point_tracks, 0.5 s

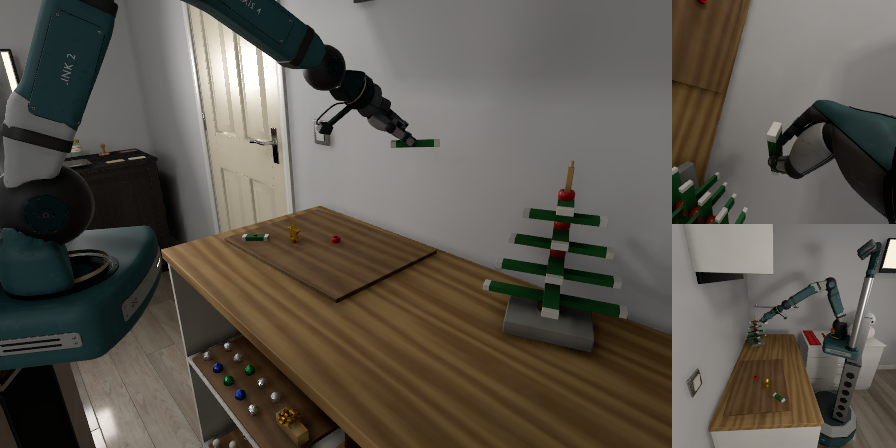R 151 -171 875, 78 62 8, 18 -34 92, 11, tips 15 29 123, 15 64 125, 6 45 63. Base. Camera 1322, -4 -94 -35
0: (363.6, 100.9, 0.865)
1: (409.0, 140.2, 0.860)
2: (409.3, 137.8, 0.889)
3: (0.015, 0.029, 0.123)
4: (0.015, 0.064, 0.125)
5: (0.006, 0.045, 0.063)
base: (0.000, 0.000, 0.000)

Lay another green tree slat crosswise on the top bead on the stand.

0: (437.8, 97.6, 0.806)
1: (485.9, 140.7, 0.791)
2: (486.4, 139.0, 0.809)
3: (0.016, 0.042, 0.120)
4: (0.018, 0.050, 0.121)
